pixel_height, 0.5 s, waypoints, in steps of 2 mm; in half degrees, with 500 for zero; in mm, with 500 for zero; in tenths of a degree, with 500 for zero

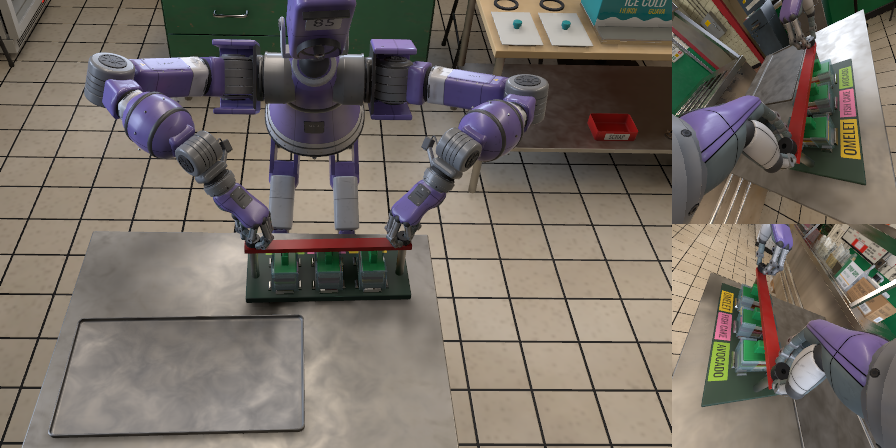R -145 1061 1033, -1 100 0, 88 1 -48, 24, tips 14 25 124, 24 63 125, 6 64 125, -10 42 56. L 173 1062 1050, 0 100 0, 80 0 60, 24, tips 15 -27 124, 24 -66 125, 6 -66 125, -10 -43 56. Base. Camera 2019, 2 70 71, 100 -3 0

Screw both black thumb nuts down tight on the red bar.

R252237479500600500486t503509498i498493498m500496499r500501499 L402235479500601500486t501489498i499505499m500504498r500500500 B500500500
